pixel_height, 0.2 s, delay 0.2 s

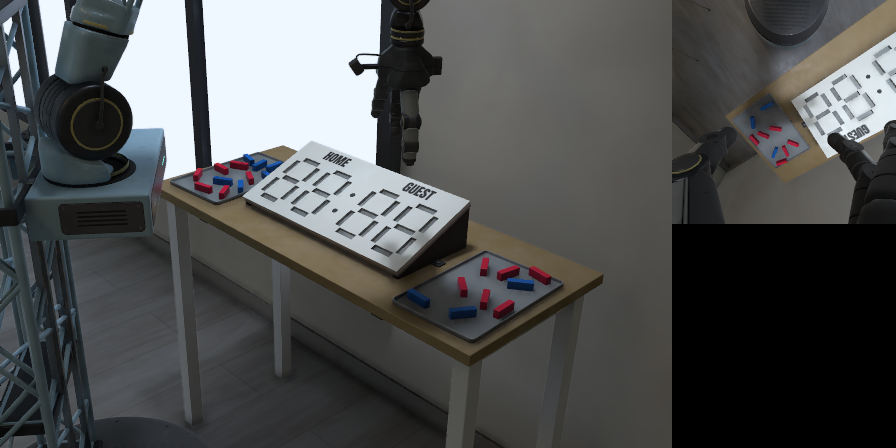R 128 501 1433, 0 100 0, -10 0 99, 123, tips 0 -76 176, 30 125 157, 0 71 178, -30 124 158. Base. Camera 822, 0 43 90, 100 -1 0

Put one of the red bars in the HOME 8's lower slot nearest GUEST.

R410151291500503499473t500512500i500501500m500482500r500502499 B500500500
